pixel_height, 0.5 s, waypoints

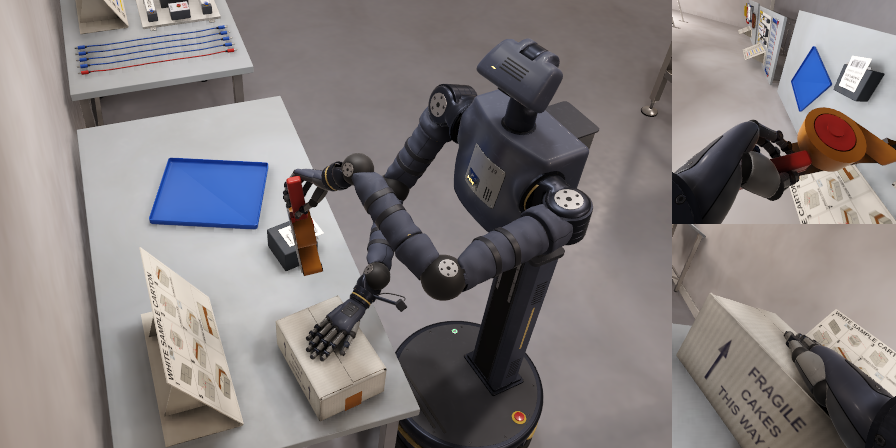R 37 1602 1111, -27 90 -35, -56 -44 -70, 30, tips 54 104 75, 27 144 96, 5 155 100, -17 146 96, -40 123 85. L -73 1238 1272, -57 76 -29, 40 -5 -91, 15, tips 18 -28 124, 28 -58 124, 4 -59 124, -11 -45 112, -22 -47 105. Base. Camera 1648, 1 71 70, 100 -2 0

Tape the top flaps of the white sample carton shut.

R337352032505501497498t506497502i499494506m500494506r500496504l500498503 L293225348500487507486t500463484i492520491m500504498r502509492l501501500 B500500500
